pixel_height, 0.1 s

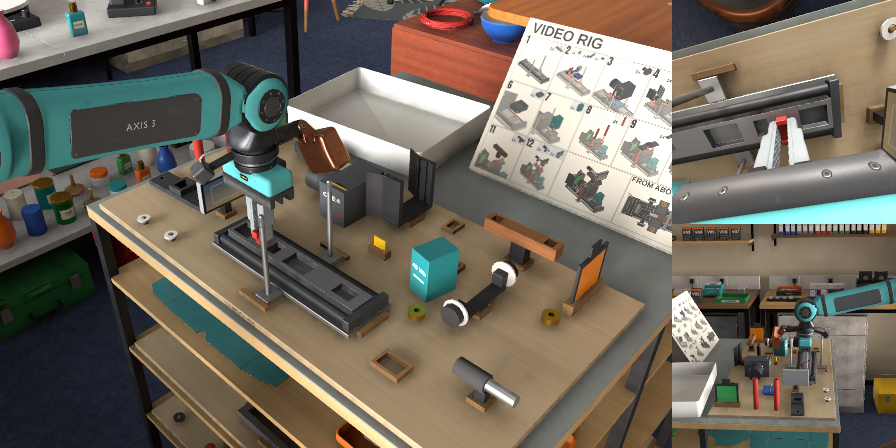R -123 604 860, 0 100 0, -71 0 71, 11. Base. Camera 665, -1 57 82, 100 1 0

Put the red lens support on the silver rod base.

R261230060500500500490 B500500500
